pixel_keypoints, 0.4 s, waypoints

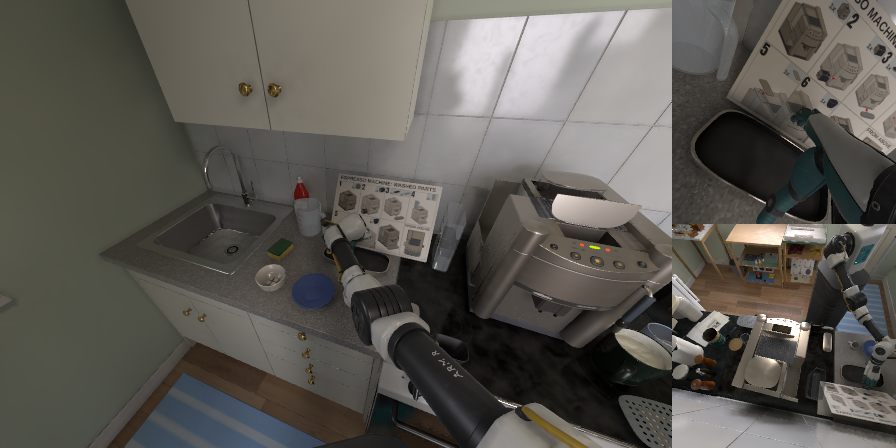R 72 100 884, -2 80 60, 37 -56 75, 96, tips 15 -29 114, 21 125 111, 4 127 111, -13 125 110, -29 118 91. Base. Camera 1576, -1 -80 -59

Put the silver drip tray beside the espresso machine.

R518508519t500501501i500494504m500493506r500495504l500498502 B500500500
